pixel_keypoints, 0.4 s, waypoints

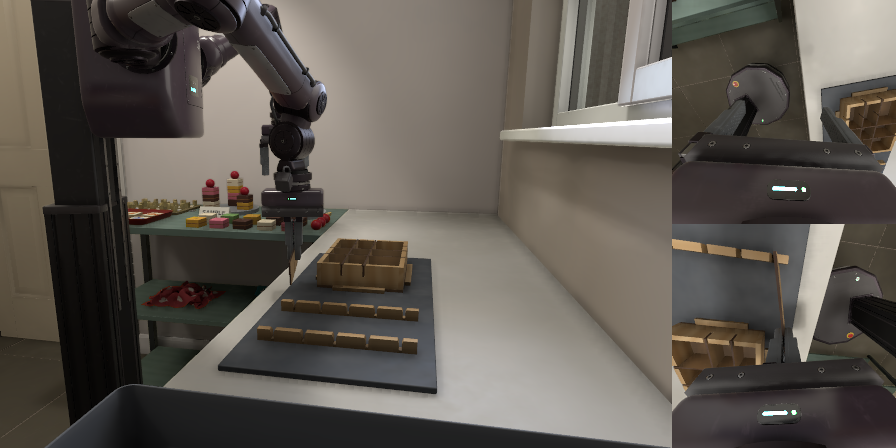R -79 55 838, 0 98 20, -100 0 -1, 2. L -136 -137 1168, -1 98 19, 89 9 -45, 110. Base. Camera 301, 0 -98 -19

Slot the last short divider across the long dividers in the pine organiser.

R466418518471511518463512515 L447351500 B500500500
